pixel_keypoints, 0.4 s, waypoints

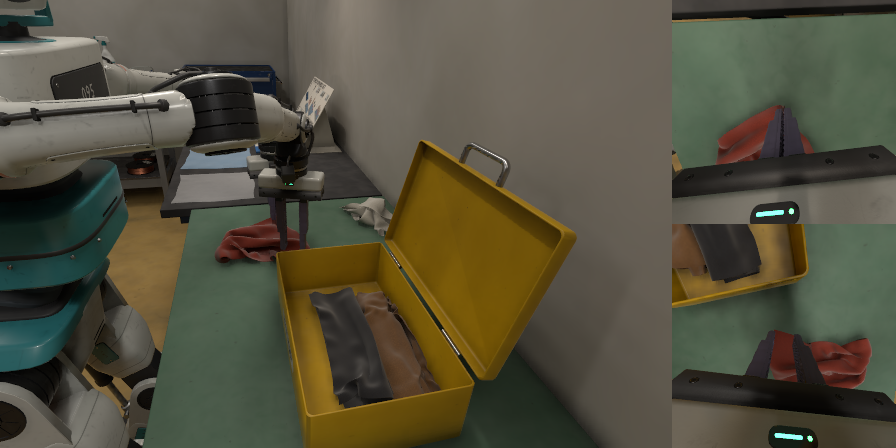R -95 44 865, -3 89 46, -99 -8 9, 31. L -167 -27 1074, -3 89 46, 94 -13 32, 3. Base. Camera 511, 3 -89 -46

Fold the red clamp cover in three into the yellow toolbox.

R455455504468530504446527504 L438422506443482505438483508 B500500500
